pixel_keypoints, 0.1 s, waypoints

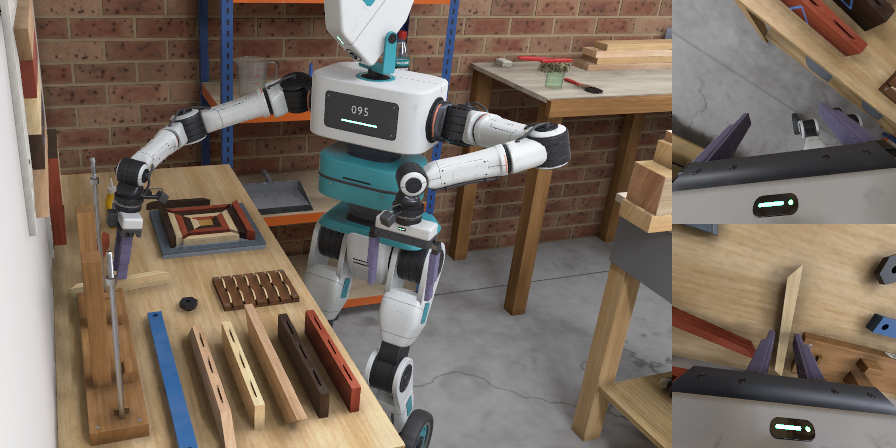R -536 114 1836, -21 91 34, 44 40 -80, 35. L 144 140 1676, -6 91 42, -88 -24 40, 128. Base. Camera 957, 6 -91 -42

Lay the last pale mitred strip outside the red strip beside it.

R289511503283575496284580511 L567520500 B500500499
